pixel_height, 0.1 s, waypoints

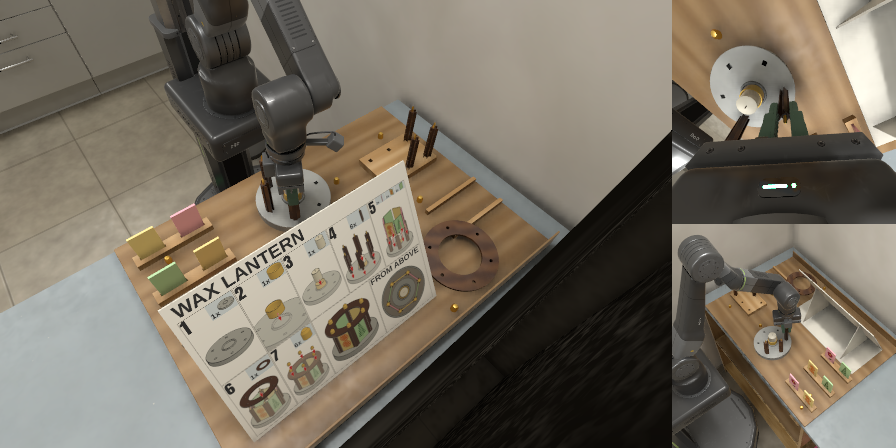R -82 644 506, 0 100 0, 14 0 -99, 15. Base. Camera 760, 1 83 56, 100 -1 0

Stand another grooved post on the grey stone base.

R292195114500501500493 B500500500
